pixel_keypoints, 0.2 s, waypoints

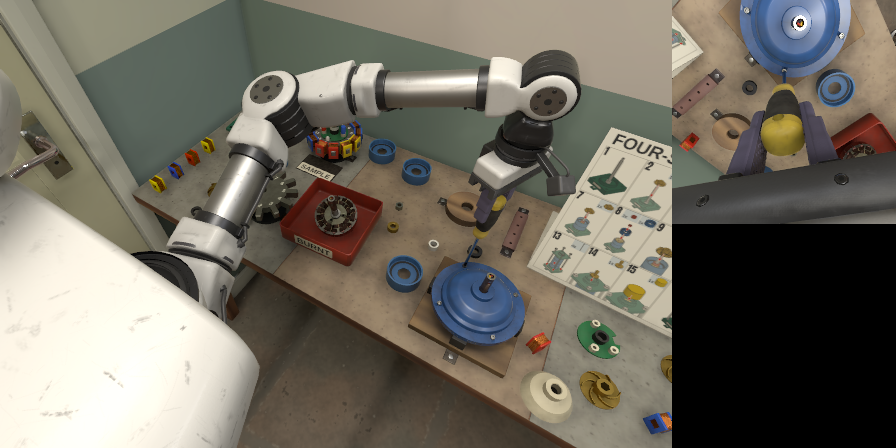R 256 -24 629, 0 64 77, -84 43 -35, 30. Base. Camera 1499, -1 -63 -77

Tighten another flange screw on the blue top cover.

R679396506664479492640480518 B500500500
